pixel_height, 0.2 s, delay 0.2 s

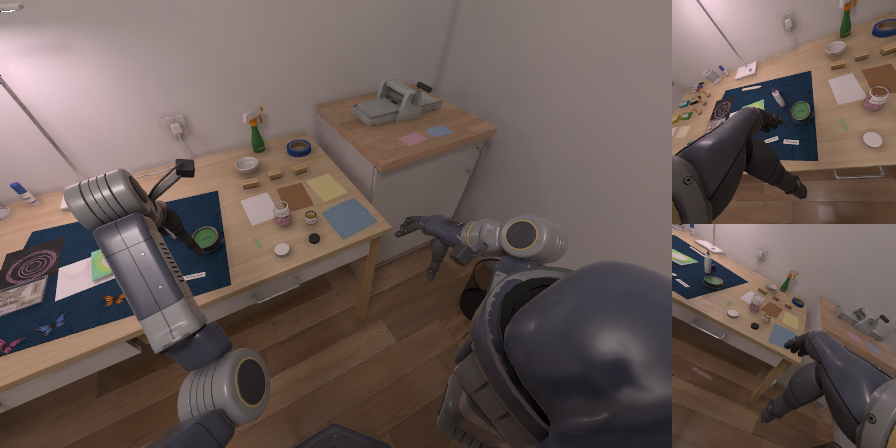R 177 483 370, -26 96 7, -44 -19 88, 96, tips 15 -12 123, 21 106 124, 4 106 125, -13 107 122, -28 104 102. L -322 441 381, 21 97 12, 71 -7 -70, 96, tips 15 12 123, 21 -106 124, 4 -106 125, -13 -107 122, -28 -104 102. Camera 681, 0 72 69, 100 0 0

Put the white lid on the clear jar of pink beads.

R411262161500500500500 L192247203500500500500
